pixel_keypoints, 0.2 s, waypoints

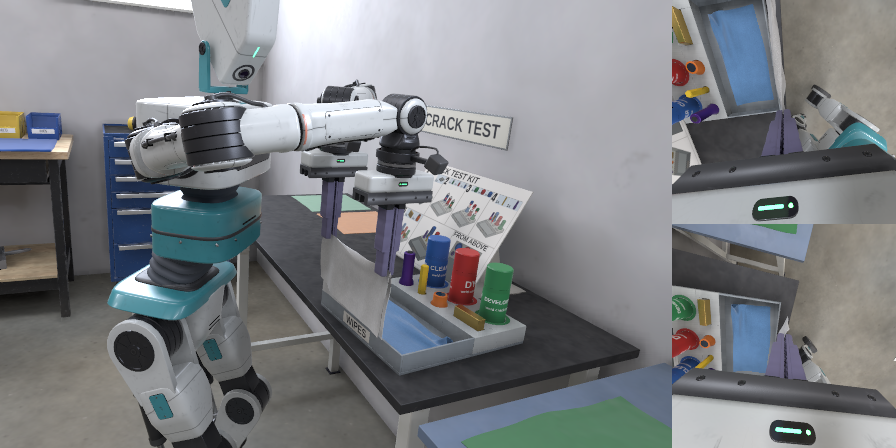R 83 75 865, -8 96 27, -87 6 -48, 2. L -14 16 1037, -8 96 28, -87 7 -49, 2. Base. Camera 489, 8 -96 -28

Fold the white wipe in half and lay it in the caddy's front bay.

R555462500551562498543564501 L497424500489510501496509499 B500500500
